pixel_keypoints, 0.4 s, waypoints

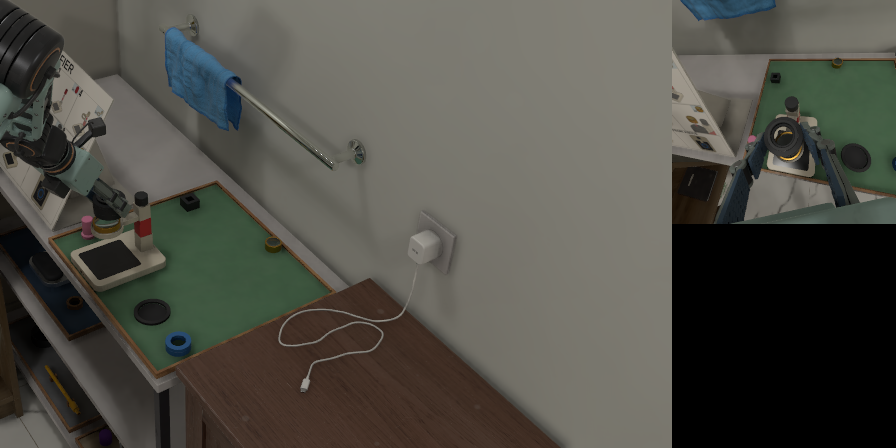R -418 -43 1679, 22 37 91, 86 37 -35, 57. Base. Camera 1933, 9 -79 -61

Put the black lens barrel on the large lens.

R240426500258456499286476501
